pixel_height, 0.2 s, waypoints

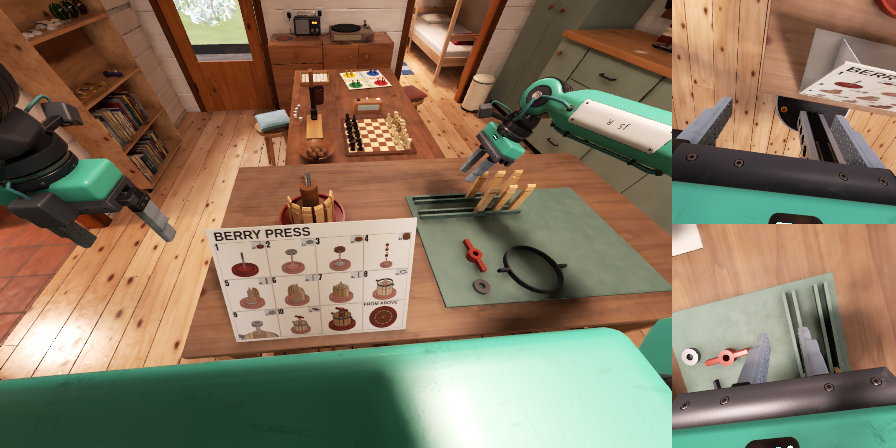R 370 405 498, -35 94 0, -1 0 100, 32. L -320 280 196, 0 100 0, 100 0 9, 110. Base. Camera 616, 0 79 62, 100 0 0

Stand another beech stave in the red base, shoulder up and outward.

R483174194500496500500 L125234337 B500500500
